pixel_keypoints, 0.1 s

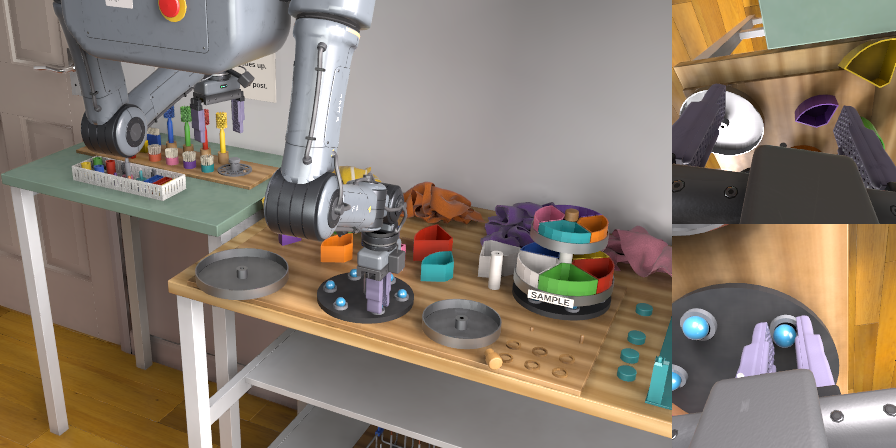R 81 150 1593, 0 91 41, -47 36 -81, 22. L -261 -207 1856, -1 91 41, 73 -27 63, 94. Base. Camera 830, 1 -91 -41

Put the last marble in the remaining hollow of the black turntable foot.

R542531500546606502535624497 L381282500 B500500500
